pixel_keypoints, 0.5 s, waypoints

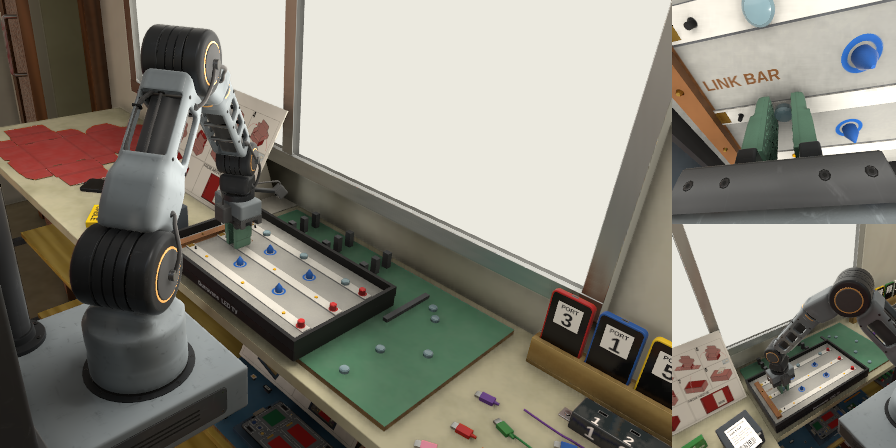R -211 32 1287, -6 88 47, 69 37 -61, 16. Base. Camera 698, 6 -88 -47

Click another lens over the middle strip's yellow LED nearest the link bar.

R402454505399527501405532509 B500500500
